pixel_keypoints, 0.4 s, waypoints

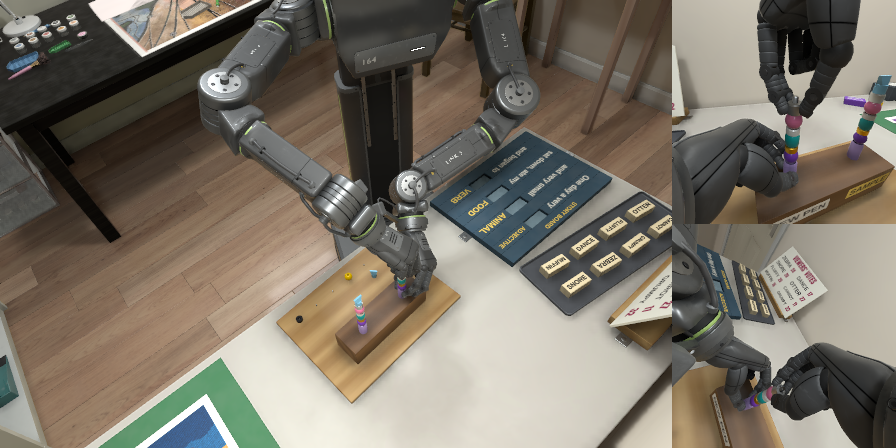R 120 82 876, 11 63 77, 94 18 -28, 5, tips 12 30 104, 20 48 105, 5 47 104, -9 34 53, -18 33 48. L 135 129 943, -37 87 32, -65 -49 58, 11, tips 12 -27 104, 21 -52 105, 5 -50 104, -9 -36 47, -18 -35 43. Base. Camera 906, -13 -62 -77

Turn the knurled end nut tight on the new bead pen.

R563502501561556504567567498t503517493i497489496m500491496r500500498l501501498 L592518500562590497569599503t501492498i498506499m500503499r500500500l500500500
